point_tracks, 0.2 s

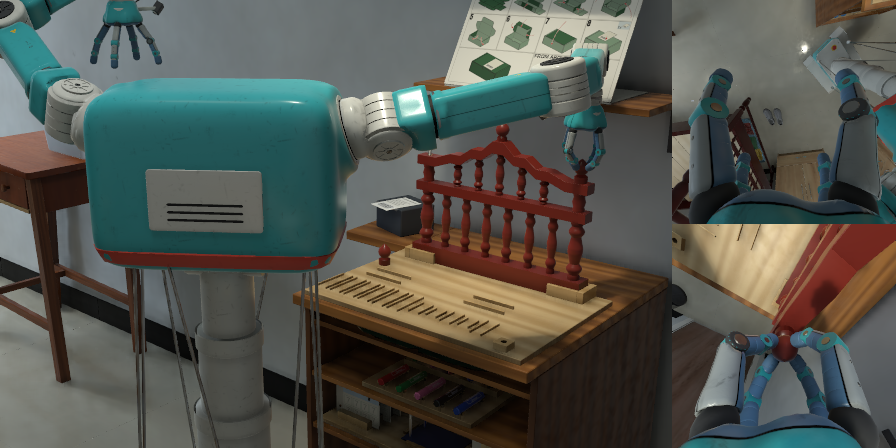R 510 -123 1868, 1 96 27, 83 -16 54, 22, tips 0 -18 121, 19 0 122, 0 18 122, -17 0 121. L -462 -362 1985, 1 96 30, 99 2 -11, 126, tips 0 73 123, 73 0 123, 0 -73 123, -73 0 123. Base. Camera 746, -1 -95 -30
0: (585.4, 105.7, 1.835)
1: (574.4, 164.8, 1.857)
2: (588.2, 162.3, 1.879)
3: (0.000, -0.018, 0.121)
4: (0.019, 0.000, 0.122)
5: (0.000, 0.018, 0.122)
6: (-0.017, 0.000, 0.121)
10: (120.6, 2.3, 1.950)
11: (157.2, 58.5, 1.978)
12: (92.8, 58.2, 1.993)
13: (0.000, 0.073, 0.123)
14: (0.073, 0.000, 0.123)
15: (0.000, -0.073, 0.123)
16: (-0.073, 0.000, 0.123)
base: (0.000, 0.000, 0.000)

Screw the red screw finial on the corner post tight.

0: (585.8, 106.3, 1.836)
1: (576.4, 164.8, 1.863)
2: (586.4, 163.6, 1.874)
3: (0.000, -0.001, 0.111)
4: (-0.008, 0.000, 0.105)
5: (0.001, -0.009, 0.105)
6: (0.009, 0.000, 0.105)
10: (120.8, 2.3, 1.950)
11: (157.4, 58.5, 1.978)
12: (93.0, 58.2, 1.993)
